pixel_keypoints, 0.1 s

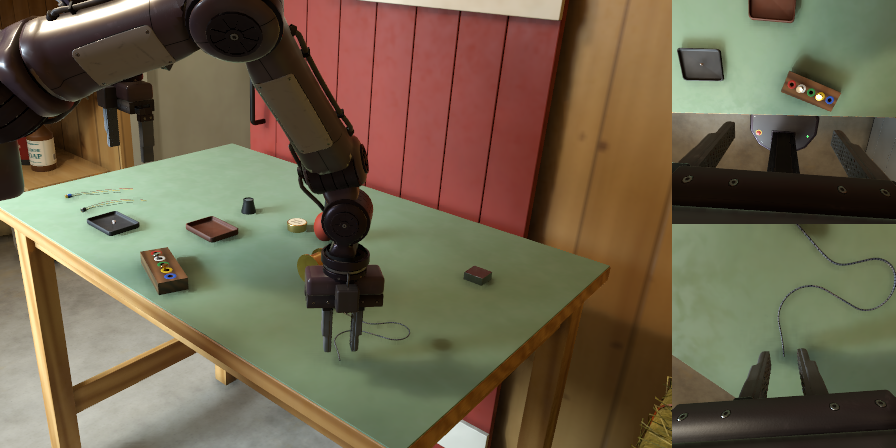R 7 179 965, -4 92 39, 99 -1 13, 30. L -369 -138 1138, -5 92 39, 71 31 -64, 110. Camera 573, 4 -92 -39

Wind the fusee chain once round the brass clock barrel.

R508571501489677502519675501 L289284500313397500277372500
